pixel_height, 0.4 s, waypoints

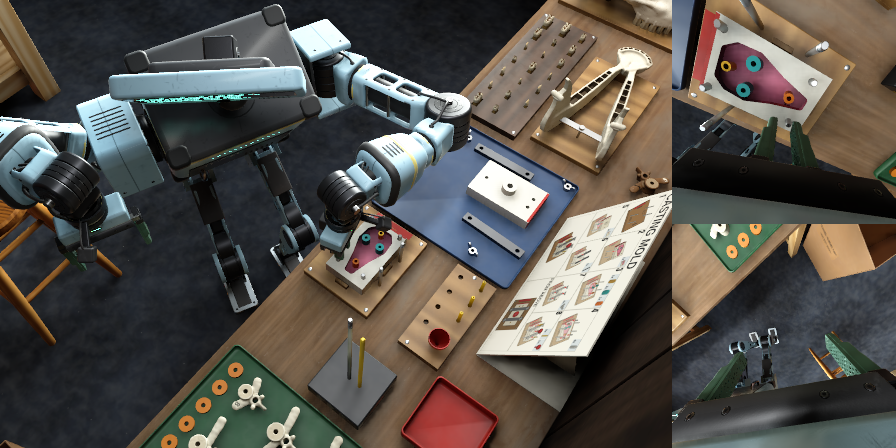R -412 922 509, 0 100 0, -89 0 -45, 110. L -2 1112 613, 0 100 1, -42 1 -91, 20. Base. Camera 1201, -1 85 52, 100 1 0

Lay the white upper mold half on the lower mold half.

R113249279 L389224107499546500530 B500500500
